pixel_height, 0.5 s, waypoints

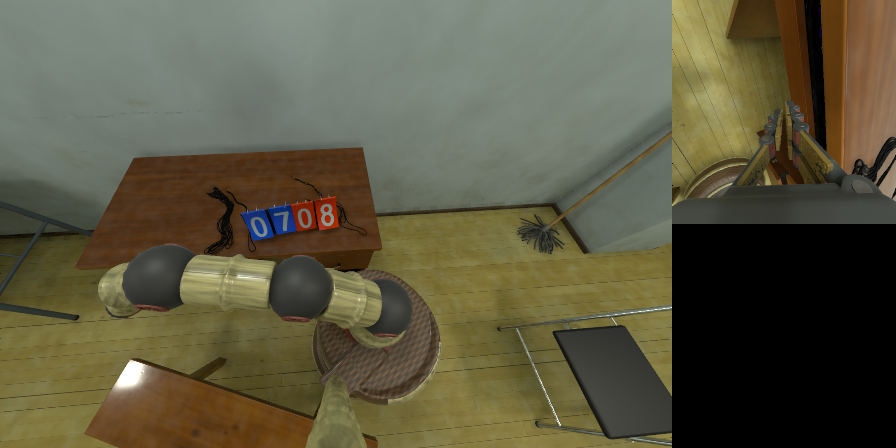R -600 898 275, -4 85 52, 7 -52 85, 5. Base. Camera 937, 1 86 51, 100 -1 0

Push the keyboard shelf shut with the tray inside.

R183279054488590548550 B500500500
